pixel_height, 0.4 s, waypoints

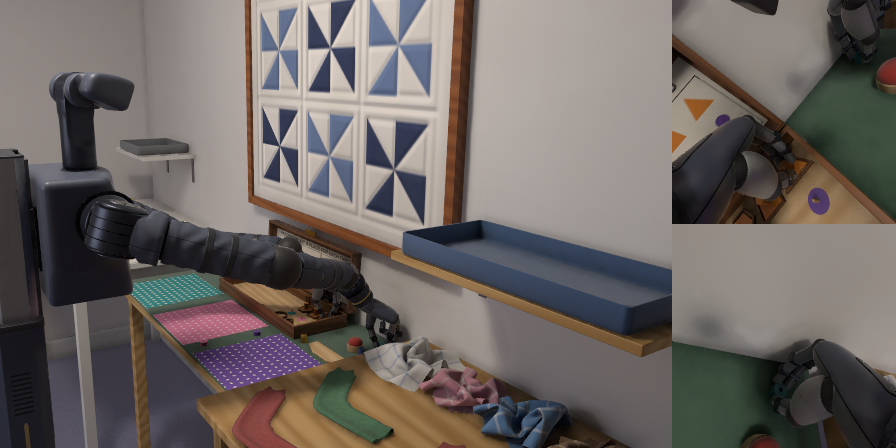R 130 689 1575, 1 100 0, 99 -1 14, 13, tips 15 33 124, 23 61 125, 6 61 125, -10 43 56, -22 42 51. L -19 673 1732, 0 100 0, -97 0 -25, 5, tips 15 -36 124, 23 -55 125, 6 -56 125, -10 -43 56, -22 -42 51. Base. Camera 705, 0 23 97, 100 -1 0

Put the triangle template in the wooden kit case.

R382342016500500500488t501509497i499495499m500496498r500499500l501500500 L326315028500500500495t500491497i500503499m500504498r500500500l501501501 B500500500
